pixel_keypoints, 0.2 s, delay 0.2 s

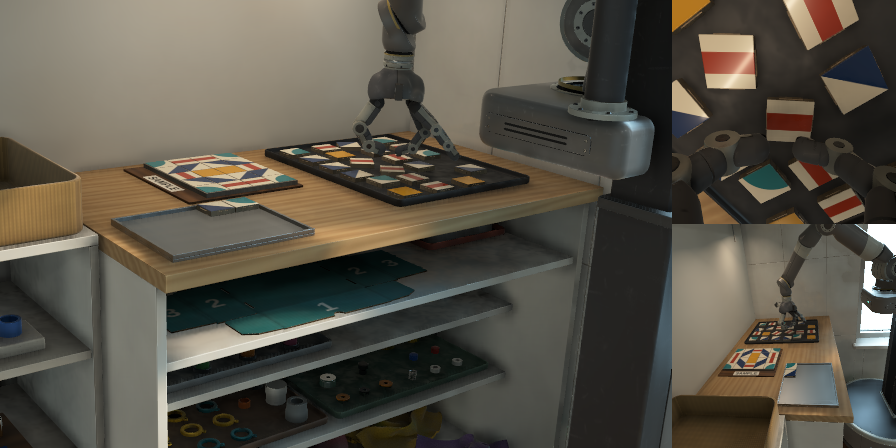R 112 -143 1971, -6 95 30, 100 5 4, 18, tips 0 -24 158, 30 124 157, 0 17 160, -30 124 157. Base. Camera 498, 4 -95 -30

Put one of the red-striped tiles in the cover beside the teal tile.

R559298507539383505571385508t500488500i500501499m500517500r500501499
